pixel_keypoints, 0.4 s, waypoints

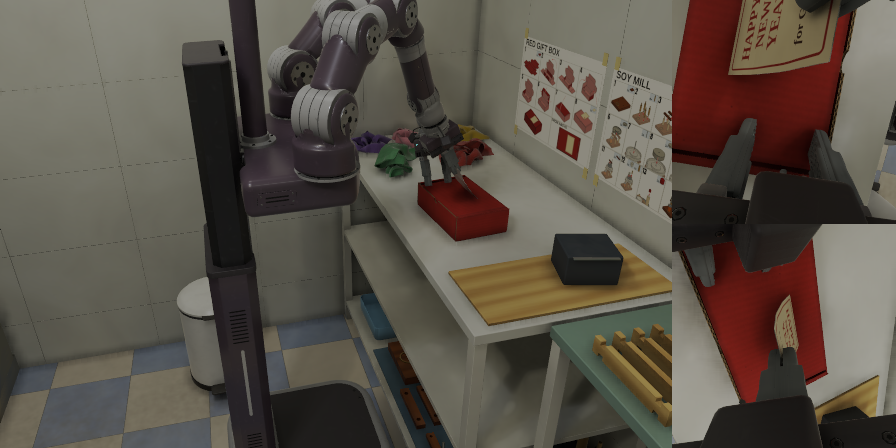R 314 -150 1563, 45 72 53, 85 -53 1, 0. L 290 -125 1674, 16 98 9, -95 18 -26, 50. Base. Camera 768, -3 -88 -47

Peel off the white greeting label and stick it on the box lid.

R609344495621403495630394495 L594373501587438500612432502 B500500500
